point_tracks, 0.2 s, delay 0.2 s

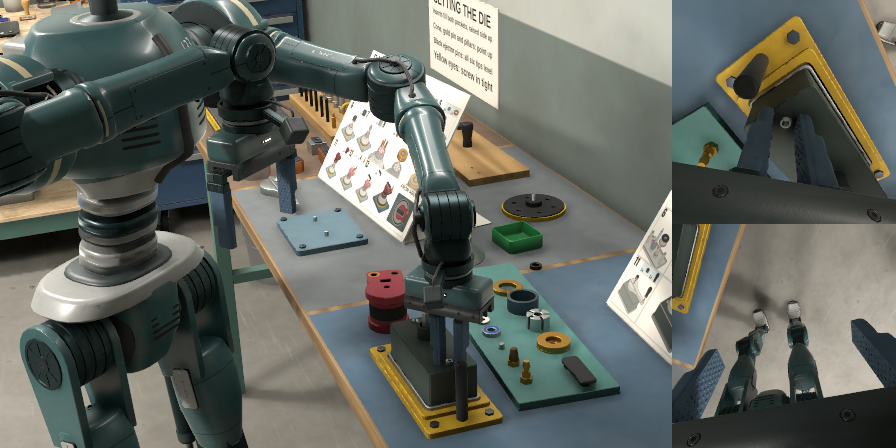R -95 -5 1326, 6 92 39, -56 35 -75, 110. L 155 181 1474, 6 92 39, -85 -15 50, 19. Base. Camera 832, -6 -92 -39
0: (248.4, 125.8, 1.280)
1: (288.7, 201.2, 1.375)
2: (223.8, 238.6, 1.278)
10: (447.3, 276.4, 1.427)
11: (436.1, 352.5, 1.483)
12: (462.3, 358.7, 1.464)
base: (0.000, 0.000, 0.000)

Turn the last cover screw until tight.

0: (248.4, 125.8, 1.280)
1: (288.7, 201.1, 1.375)
2: (223.8, 238.5, 1.278)
10: (447.3, 276.3, 1.427)
11: (435.8, 358.8, 1.468)
12: (461.9, 352.3, 1.480)
